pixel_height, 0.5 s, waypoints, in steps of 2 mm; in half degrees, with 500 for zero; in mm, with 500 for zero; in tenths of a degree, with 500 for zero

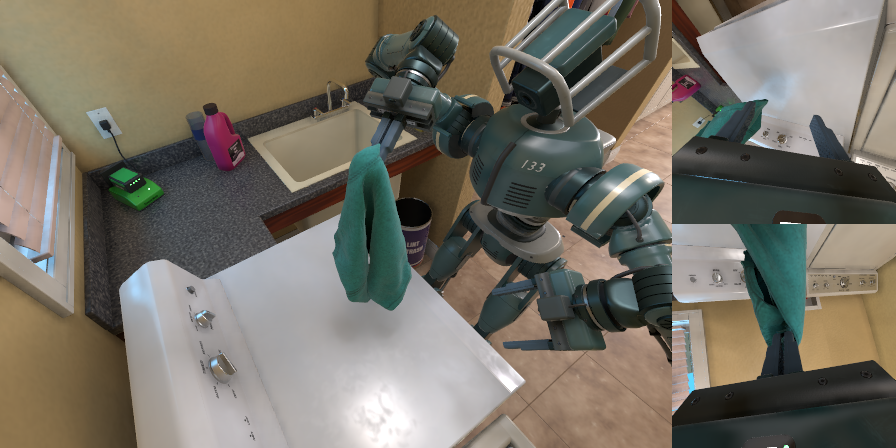R 42 283 420, -49 56 -67, 81 0 -59, 3. L 257 516 257, -56 77 29, -2 35 -94, 77. Base. Camera 1686, -5 71 70, 100 8 0

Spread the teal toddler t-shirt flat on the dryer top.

R375139717500500500502 L494320580532477497497 B500500500
